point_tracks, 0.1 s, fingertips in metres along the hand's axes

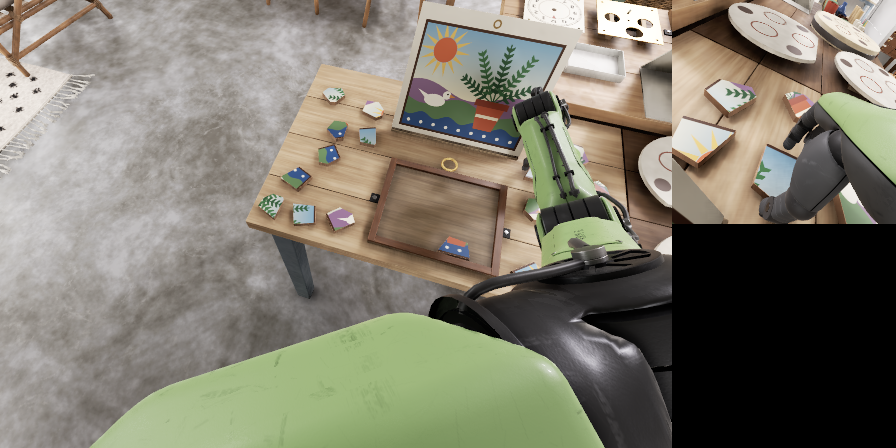R 501 -129 796, 8 31 95, 92 34 -19, 39, tips 15 11 125, 15 85 126, 7 44 75, -10 40 66. Base. Head -17 64. Camera 683, 0 -43 -90
0: (571.2, 143.5, 0.682)
1: (528.9, 166.4, 0.802)
2: (554.2, 173.8, 0.791)
3 thumb: (0.015, 0.011, 0.125)
4 index: (0.015, 0.085, 0.126)
5 middle: (0.007, 0.044, 0.075)
6 ring: (-0.010, 0.040, 0.066)
base: (0.000, 0.000, 0.000)
head: (-0.302, 1.121)

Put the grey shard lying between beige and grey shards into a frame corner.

0: (570.0, 145.4, 0.687)
1: (528.9, 167.9, 0.806)
2: (552.0, 174.8, 0.796)
3 thumb: (0.015, 0.015, 0.125)
4 index: (0.015, 0.082, 0.126)
5 middle: (0.007, 0.044, 0.074)
6 ring: (-0.010, 0.040, 0.065)
head: (-0.303, 1.121)
